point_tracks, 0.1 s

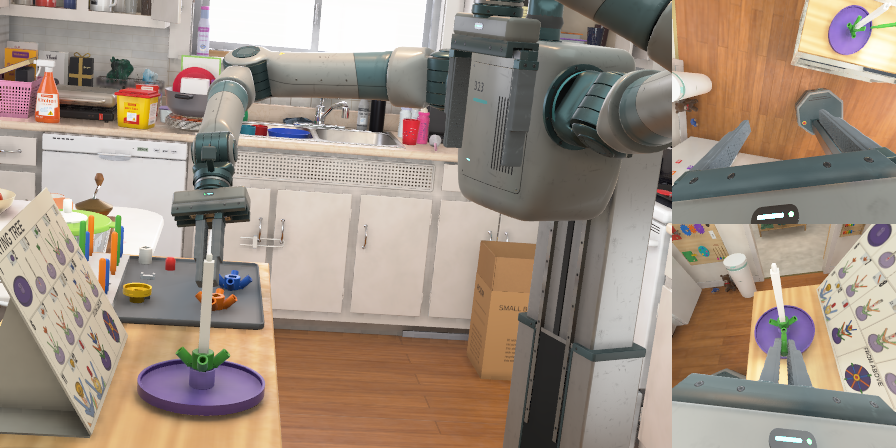R -214 90 1716, 2 85 -53, -99 8 10, 12. L 186 -98 1323, -8 97 22, -42 -23 88, 128. Camera 1519, 9 -97 -22
0: (209.9, 215.9, 1.779)
1: (215.6, 276.2, 1.714)
2: (197.0, 277.6, 1.717)
10: (491.4, 51.8, 1.297)
11: (450.6, 136.9, 1.388)
12: (513.3, 156.4, 1.258)

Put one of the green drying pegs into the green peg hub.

0: (210.1, 221.4, 1.774)
1: (212.4, 282.0, 1.708)
2: (200.5, 282.9, 1.711)
10: (491.7, 51.7, 1.297)
11: (450.8, 136.8, 1.388)
12: (513.4, 156.3, 1.259)
